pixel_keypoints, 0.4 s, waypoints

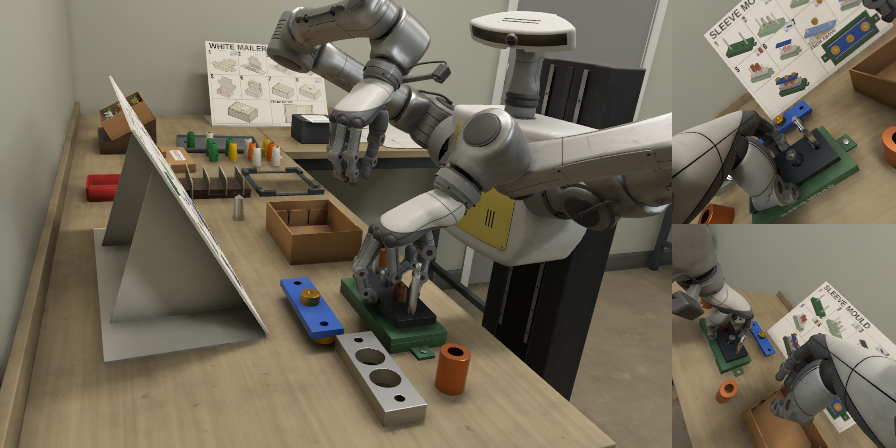R 35 -82 906, -8 93 35, -63 22 -74, 27, tips 15 29 134, 25 72 136, 7 72 136, -11 43 71. L 76 88 772, -10 93 34, 93 -4 37, 49, tips 13 -17 134, 25 -82 135, 7 -83 135, -11 -47 60. Base. Camera 388, 8 -93 -35

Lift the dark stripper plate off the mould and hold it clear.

R528309501528419498513425502t500500500i500500500m500500500r500500500 L570423479575549477539552484t505452483i498523494m499524491r500500500 B500500500
